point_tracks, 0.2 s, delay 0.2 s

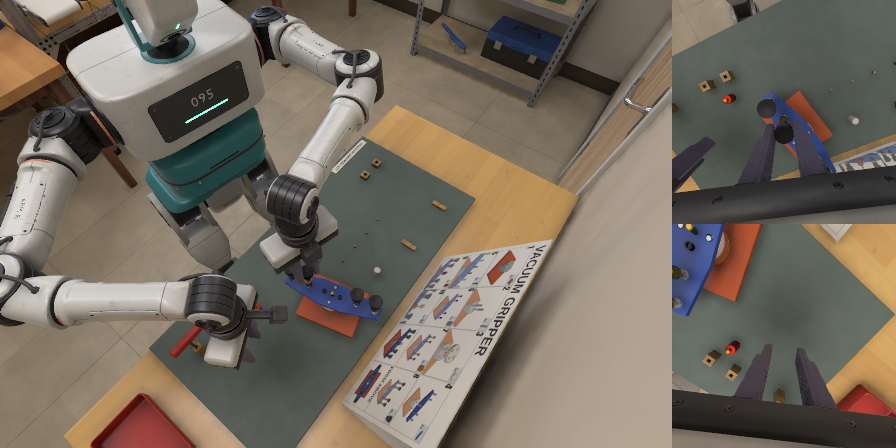R -168 241 751, 2 52 86, -14 85 -51, 36. L -59 98 771, 1 52 86, 80 -52 30, 26. Base. Camera 863, -2 -52 -86
0: (235.2, 327.9, 0.648)
1: (253.4, 331.1, 0.765)
2: (246.1, 359.7, 0.736)
10: (300.3, 243.7, 0.669)
11: (315.0, 265.2, 0.778)
12: (296.3, 277.8, 0.765)
base: (0.000, 0.000, 0.000)

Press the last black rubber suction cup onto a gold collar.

0: (235.0, 327.9, 0.648)
1: (253.3, 331.0, 0.765)
2: (246.0, 359.7, 0.736)
10: (300.5, 243.9, 0.671)
11: (309.9, 268.8, 0.777)
12: (301.8, 274.3, 0.771)
